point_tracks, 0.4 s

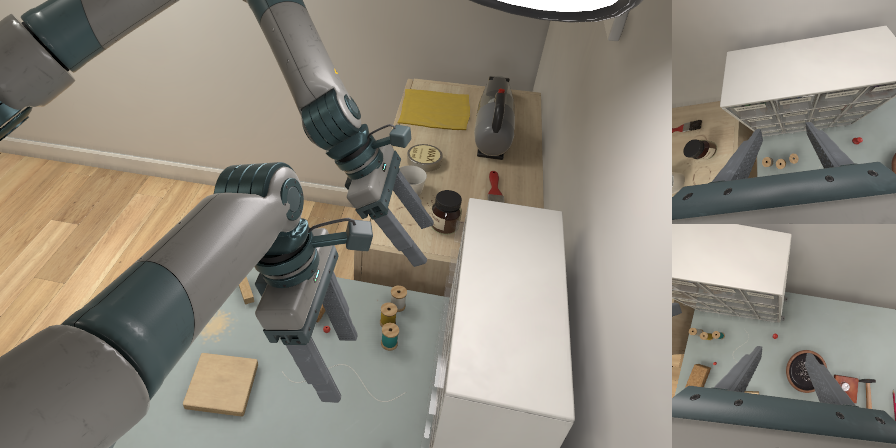R 2 170 707, 30 75 59, -24 66 -71, 80. L 141 25 946, 57 69 45, -24 66 -71, 80. Camera 726, -1 -73 -68
0: (305.0, 294.9, 0.636)
1: (346.0, 328.3, 0.743)
2: (326.6, 395.2, 0.671)
10: (381.1, 186.3, 0.892)
11: (415.6, 259.3, 0.911)
12: (423.7, 218.0, 0.982)

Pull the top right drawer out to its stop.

0: (338.7, 296.8, 0.731)
1: (390.3, 323.8, 0.824)
2: (377.4, 383.3, 0.753)
10: (361.3, 153.6, 0.907)
11: (394.9, 226.3, 0.925)
12: (404.4, 188.2, 0.997)
